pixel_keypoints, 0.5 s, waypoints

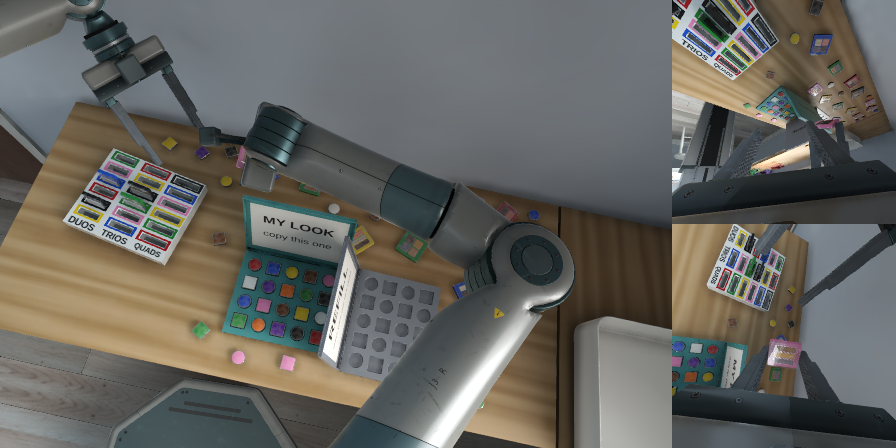R -151 -126 827, -29 -7 95, 24 -97 1, 55. L -277 -141 789, 39 76 52, 77 -58 26, 82. Camera 978, 7 -37 -93

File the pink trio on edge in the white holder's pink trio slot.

R403431475398444484392392462 L310299500377368498328417493
